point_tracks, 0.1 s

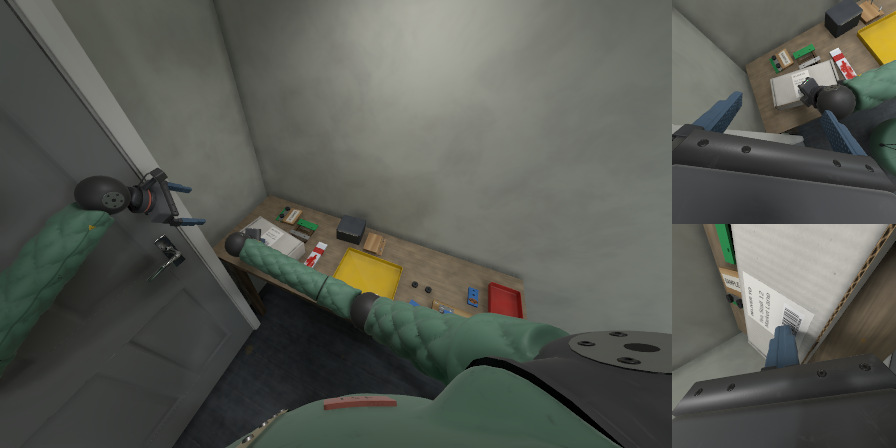R -329 75 998, 7 1 100, -8 100 -1, 0. L -443 -57 695, 37 3 93, 50 84 -22, 110. Base. Head -13 46. Camera 865, 1 -69 -72
0: (248.8, 241.7, 0.878)
1: (261.3, 237.6, 0.998)
2: (260.9, 242.1, 0.998)
10: (148.1, 199.7, 0.583)
11: (199.9, 222.2, 0.680)
12: (185.0, 187.8, 0.709)
base: (0.000, 0.000, 0.000)
head: (-0.227, 0.804)

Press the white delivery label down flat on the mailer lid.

0: (248.8, 240.5, 0.875)
1: (261.3, 236.6, 0.995)
2: (260.9, 241.2, 0.994)
10: (148.1, 199.7, 0.583)
11: (199.9, 222.2, 0.680)
12: (185.1, 187.8, 0.709)
